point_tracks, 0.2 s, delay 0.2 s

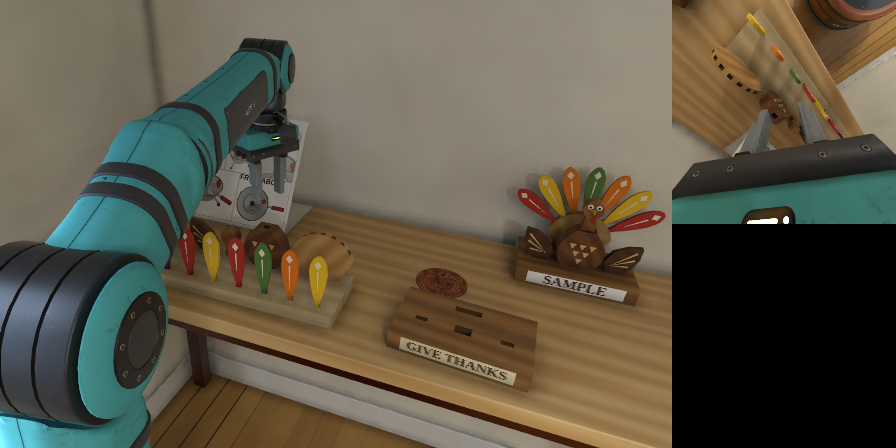R -127 -65 872, -5 88 48, -71 30 -63, 40. Camera 606, 4 -88 -48
0: (266.1, 126.3, 0.815)
1: (279.9, 184.7, 0.891)
2: (254.4, 192.8, 0.853)

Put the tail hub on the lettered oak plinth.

0: (320.1, 155.5, 0.873)
1: (324.4, 206.1, 0.955)
2: (312.8, 218.5, 0.906)
